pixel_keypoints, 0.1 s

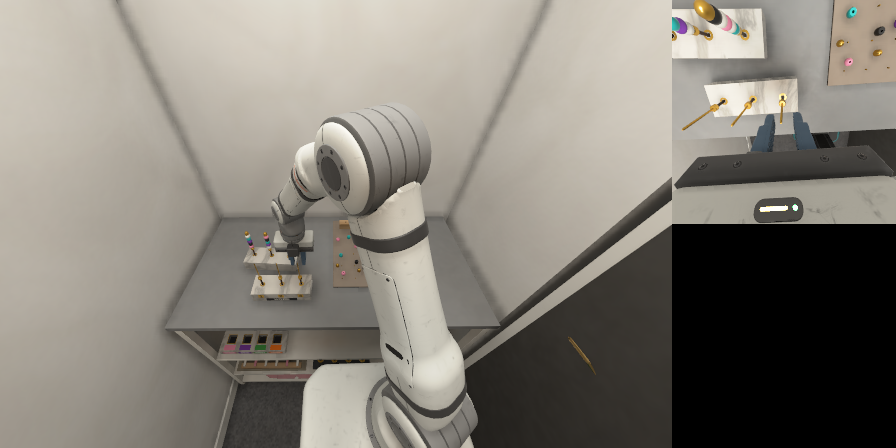R -123 120 728, 0 72 70, 100 -2 2, 25. Base. Camera 1617, 0 -73 -69

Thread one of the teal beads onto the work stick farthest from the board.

R465500507462539506475538506 B500500500
